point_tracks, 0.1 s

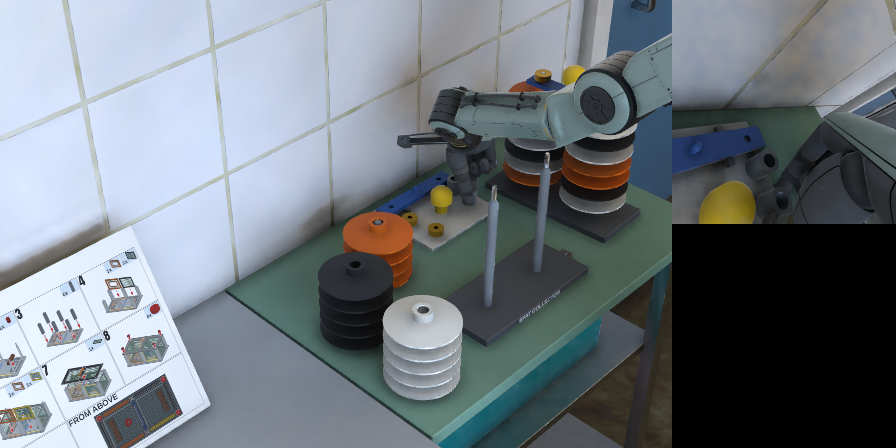R 253 -67 2080, 19 82 54, 25 -57 78, 13, tips 19 31 149, 21 74 151, 8 52 90, -14 49 80. Base. Camera 1213, -3 -81 -59
0: (461.5, 132.2, 2.015)
1: (468.4, 192.2, 2.067)
2: (471.1, 182.7, 2.092)
3: (0.019, 0.031, 0.149)
4: (0.021, 0.074, 0.151)
5: (0.008, 0.052, 0.090)
6: (-0.014, 0.049, 0.080)
base: (0.000, 0.000, 0.000)

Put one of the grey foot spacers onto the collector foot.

0: (461.1, 125.3, 2.003)
1: (468.8, 183.9, 2.061)
2: (470.5, 178.0, 2.076)
3: (0.020, 0.042, 0.146)
4: (0.022, 0.064, 0.147)
5: (0.008, 0.052, 0.085)
6: (-0.014, 0.049, 0.076)
